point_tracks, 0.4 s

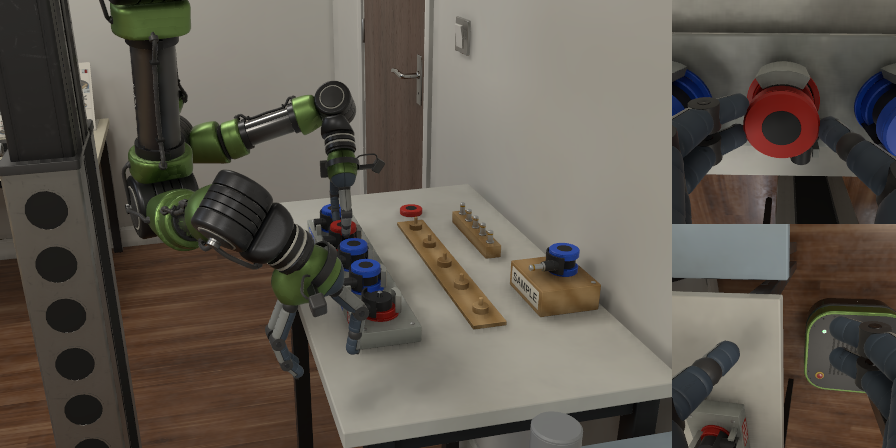R -17 167 994, 16 89 42, -94 26 -20, 62, tips 0 -40 146, 12 39 147, -12 39 146. L 16 -2 1534, 4 92 40, 12 39 -91, 46, tips 0 31 145, 12 -32 147, -12 -32 146. Base. Camera 1510, -3 -92 -39
0: (305.5, 271.2, 0.944)
1: (351.6, 342.5, 1.002)
2: (291.8, 361.2, 0.986)
3: (0.000, -0.040, 0.146)
4: (0.012, 0.039, 0.147)
5: (-0.012, 0.039, 0.146)
10: (340.8, 165.1, 1.486)
11: (345.0, 228.6, 1.504)
12: (340.8, 215.6, 1.564)
13: (0.000, 0.031, 0.145)
14: (0.012, -0.032, 0.147)
15: (-0.012, -0.032, 0.146)
base: (0.000, 0.000, 0.000)

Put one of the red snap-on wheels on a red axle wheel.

0: (305.6, 271.1, 0.944)
1: (352.0, 342.3, 1.002)
2: (291.6, 361.2, 0.986)
4: (0.012, 0.040, 0.147)
10: (340.7, 162.8, 1.484)
11: (345.0, 226.8, 1.500)
12: (340.7, 213.1, 1.564)
13: (0.000, 0.034, 0.145)
14: (0.012, -0.034, 0.147)
15: (-0.012, -0.034, 0.147)
